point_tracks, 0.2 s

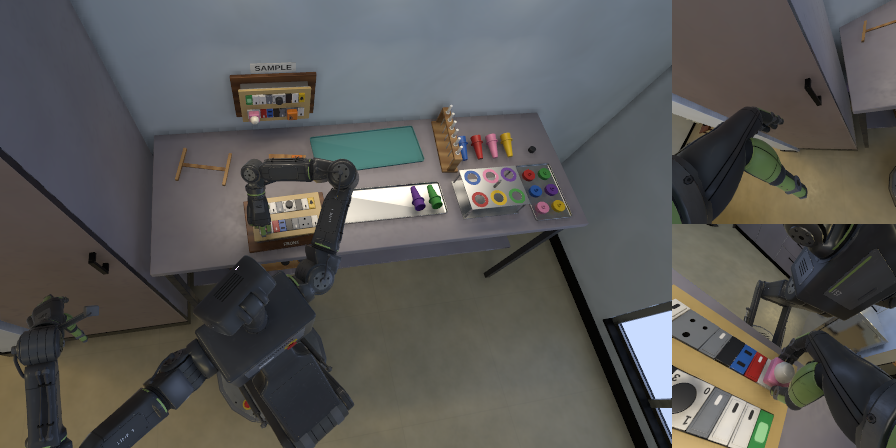R -252 4 1401, -11 42 90, 20 90 -39, 37, tips 14 20 124, 23 72 125, 5 72 125, -10 43 56, -22 42 51. L -665 241 995, -11 42 90, 63 73 -27, 96, tips 15 12 123, 21 -106 124, 4 -106 125, -13 -107 122, -28 -104 102. Base. Camera 1377, 11 -42 -90
0: (262.3, 208.9, 1.293)
1: (263.3, 217.0, 1.412)
2: (265.3, 231.4, 1.390)
3: (0.014, 0.020, 0.124)
4: (0.023, 0.072, 0.125)
5: (0.005, 0.072, 0.125)
6: (-0.010, 0.043, 0.056)
7: (-0.022, 0.042, 0.051)
10: (45.4, 307.6, 0.887)
11: (82.1, 337.0, 0.980)
12: (61.5, 300.4, 1.011)
13: (0.015, 0.012, 0.123)
14: (0.021, -0.106, 0.124)
15: (0.004, -0.106, 0.125)
16: (-0.013, -0.107, 0.122)
17: (-0.028, -0.104, 0.102)
base: (0.000, 0.000, 0.000)

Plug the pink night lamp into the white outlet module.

0: (262.7, 210.6, 1.304)
1: (264.0, 220.5, 1.420)
2: (265.5, 231.2, 1.403)
3: (0.020, 0.067, 0.103)
4: (0.021, 0.046, 0.116)
5: (0.005, 0.049, 0.115)
7: (-0.021, 0.041, 0.052)
10: (45.5, 307.5, 0.888)
11: (82.1, 336.9, 0.980)
12: (61.5, 300.3, 1.011)
